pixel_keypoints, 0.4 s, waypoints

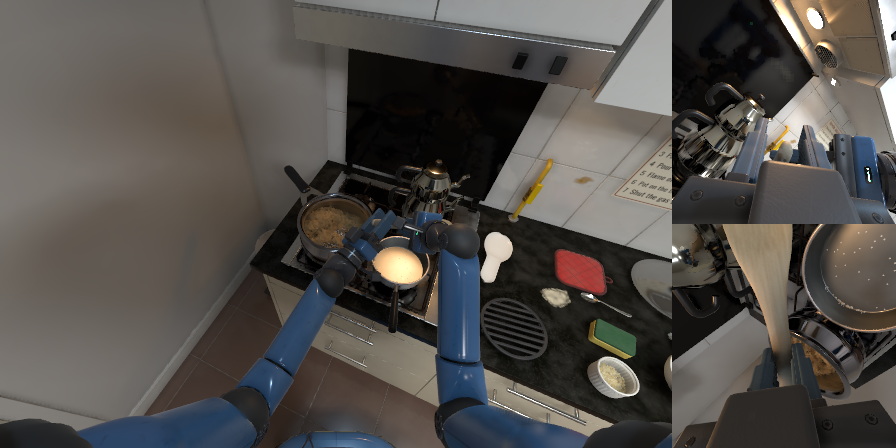R 187 6 798, -24 -13 96, -15 98 10, 19. L 127 -20 766, 65 -73 21, 46 16 -87, 36. Base. Head 0 50. Camera 911, 0 -64 -77

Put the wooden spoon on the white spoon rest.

R592513500569496501568508499 L518539500556489495540485505 B500500500 E501500
